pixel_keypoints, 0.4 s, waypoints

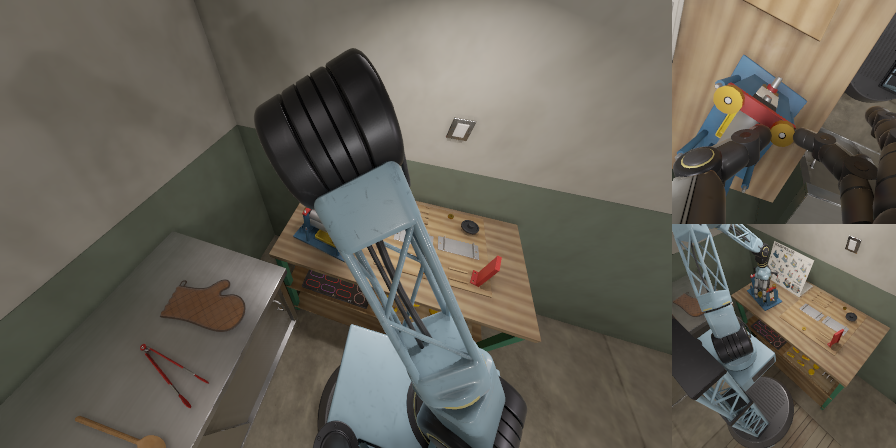R 48 17 901, -1 62 79, 7 79 -61, 23, tips 0 -26 176, 30 95 176, 0 20 178, -30 95 176. Base. Head 17 52. Camera 1773, 1 -62 -79

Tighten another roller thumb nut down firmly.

R512475498509496502512513495t500499500i500500500m500501500r500500500 B500500500 E499500
